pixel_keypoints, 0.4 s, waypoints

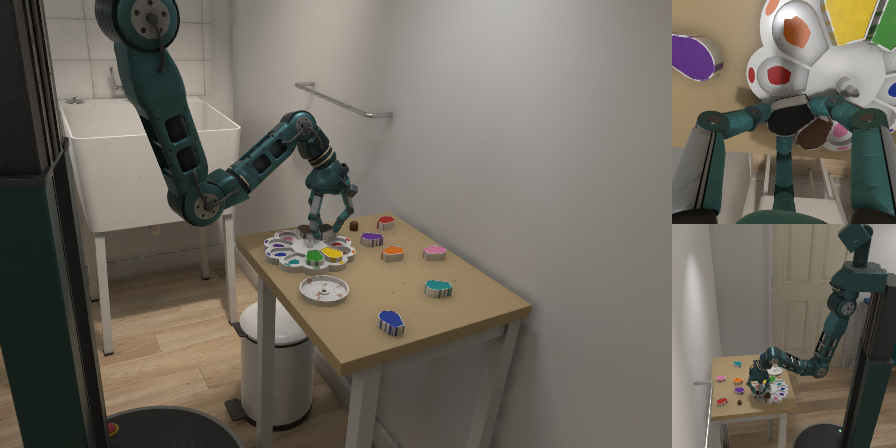R -25 5 1229, -6 90 42, -99 -2 -10, 42, tips 0 -24 153, 33 19 152, -22 12 153. Base. Camera 1344, 7 -91 -41

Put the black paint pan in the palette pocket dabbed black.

R491432502498505501478504502t500509497i489494497m514492494
